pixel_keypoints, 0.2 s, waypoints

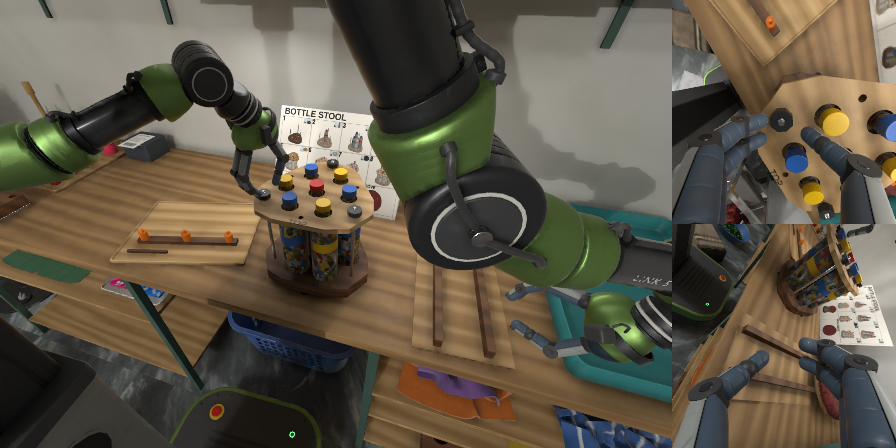R 300 141 497, -62 4 78, -3 -100 3, 32, tips 0 -25 145, 12 24 147, -12 24 147. L -149 -84 638, 0 77 64, 72 -45 54, 36, tips 0 27 145, 12 -26 146, -12 -26 146. Base. Camera 604, 0 -77 -64

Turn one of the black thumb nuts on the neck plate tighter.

R781653500683650500681606499t500500500i500500500m500500500 L428351475445429479428444477t500500500i500500500m500500500 B501501500
